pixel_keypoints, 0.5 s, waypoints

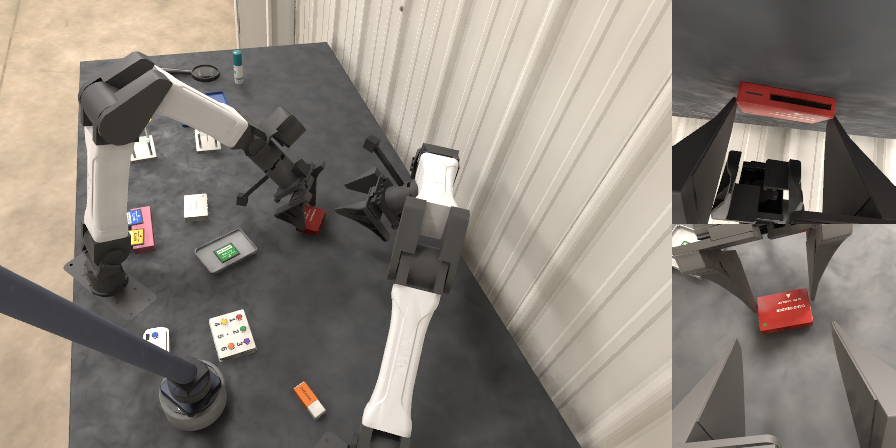R 19 -56 1008, -79 23 57, 27 -71 66, 75. L -67 -21 1074, 64 64 42, 25 -70 67, 75. Camera 800, 8 -67 -73

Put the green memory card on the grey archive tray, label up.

R557435500502480502514439498 L438431500479468501468507506
